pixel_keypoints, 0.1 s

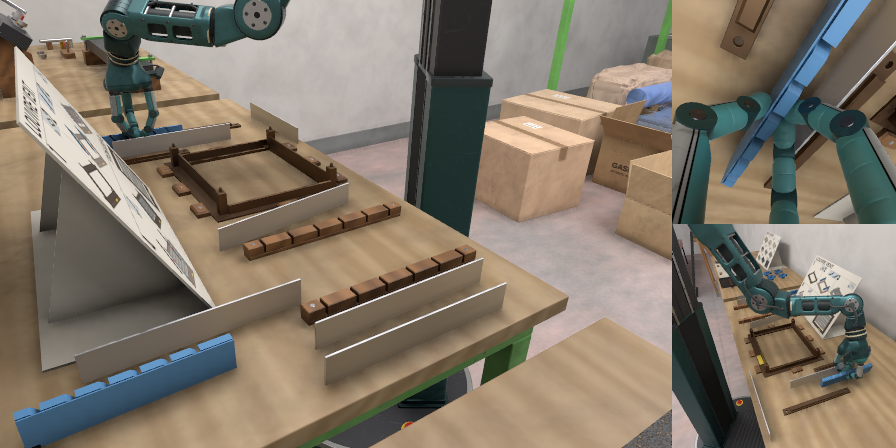R -428 -195 1131, 7 93 35, 54 26 -80, 5, tips 0 -20 153, 6 3 151, -6 3 148. Base. Camera 399, 1 -88 -47

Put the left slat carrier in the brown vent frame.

R291279500301363505305366495t500530482i472482475m521487483 B500500500
